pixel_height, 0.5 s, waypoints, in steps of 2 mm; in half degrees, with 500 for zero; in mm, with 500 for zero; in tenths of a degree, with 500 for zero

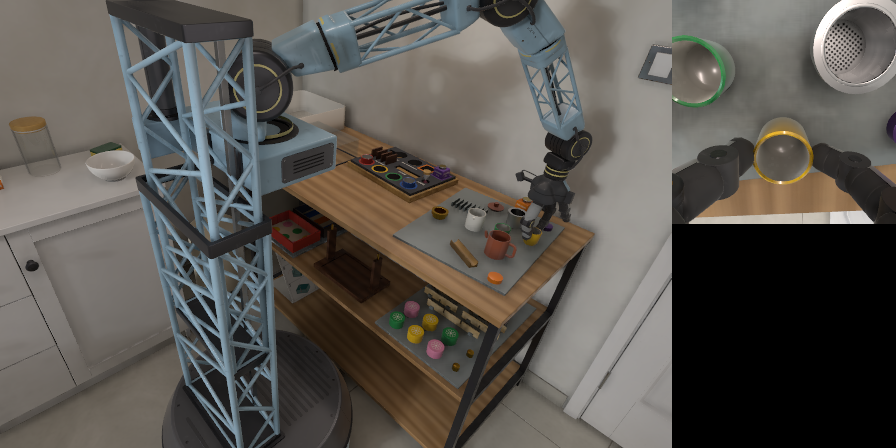R 623 661 1014, 0 100 1, 80 -1 60, 41, tips 0 -34 176, 30 121 161, 0 30 178, -30 123 159. Base. Camera 1499, 3 55 83, 100 -5 0

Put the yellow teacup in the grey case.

R527205450500504500484t500511497i500485511m500485496r500484511 B500500500
